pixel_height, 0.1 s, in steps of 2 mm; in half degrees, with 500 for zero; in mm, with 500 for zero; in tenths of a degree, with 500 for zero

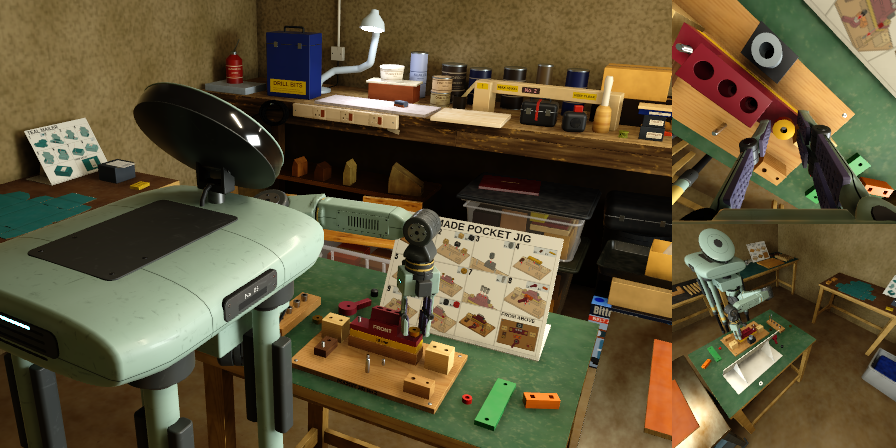R 197 748 1278, 0 100 0, 98 0 21, 33. Base. Camera 1691, 1 36 93, 100 -2 0

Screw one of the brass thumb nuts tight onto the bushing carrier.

R414325471500451500500 B500500500
